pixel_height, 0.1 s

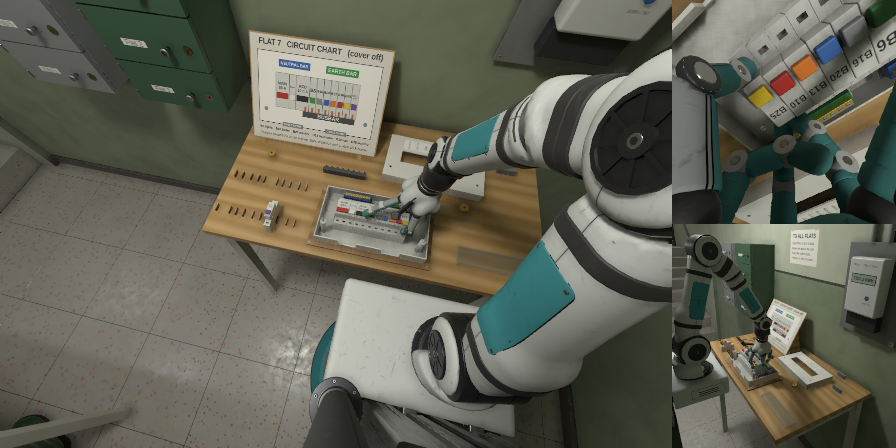R 193 683 368, -11 99 4, 22 -2 98, 30, tips 0 -49 150, 111 -36 130, 6 8 146, -6 7 147, 20 7 93. Base. Camera 760, 0 90 44, 100 0 0

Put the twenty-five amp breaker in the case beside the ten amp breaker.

R405214074502500500532t500469496i500500500m506507501r494507501l500500500 B500500500
